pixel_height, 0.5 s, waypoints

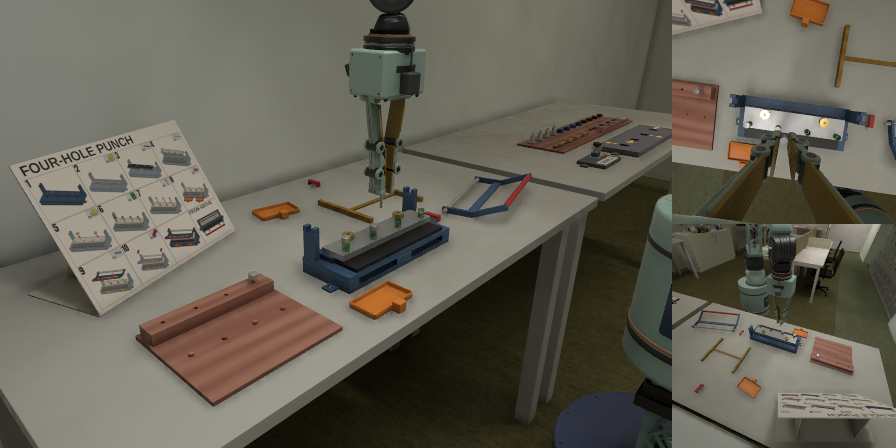R 86 316 959, -2 100 -2, 70 3 71, 15. Base. Camera 486, 0 39 92, 100 0 0

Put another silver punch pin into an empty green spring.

R398187142502500498496
